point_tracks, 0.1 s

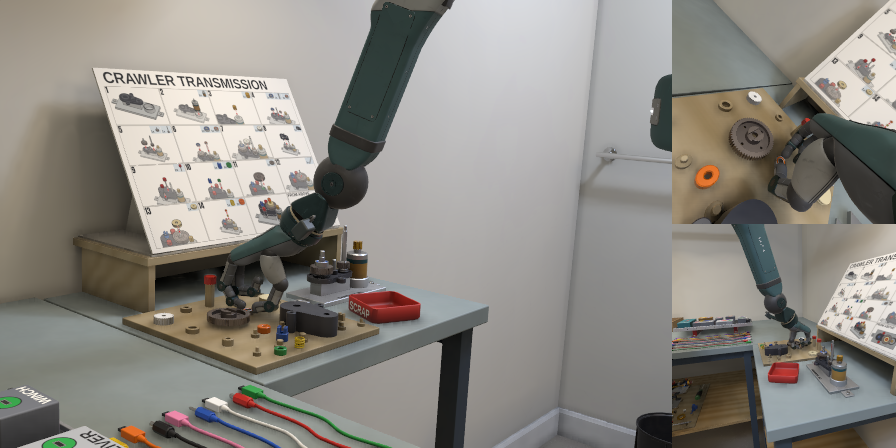R -126 130 1143, -11 99 11, -91 -15 40, 3, tips 18 33 106, 19 59 108, 6 43 71. Base. Camera 336, 5 -98 -17
0: (256.5, 230.8, 1.129)
1: (254.7, 314.3, 1.138)
2: (241.1, 311.2, 1.147)
3: (0.018, 0.033, 0.106)
4: (0.019, 0.059, 0.108)
5: (0.006, 0.043, 0.071)
base: (0.000, 0.000, 0.000)

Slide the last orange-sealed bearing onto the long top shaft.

0: (256.6, 222.2, 1.127)
1: (254.1, 305.7, 1.137)
2: (241.9, 303.0, 1.145)
3: (0.018, 0.038, 0.104)
4: (0.020, 0.054, 0.106)
5: (0.006, 0.043, 0.069)
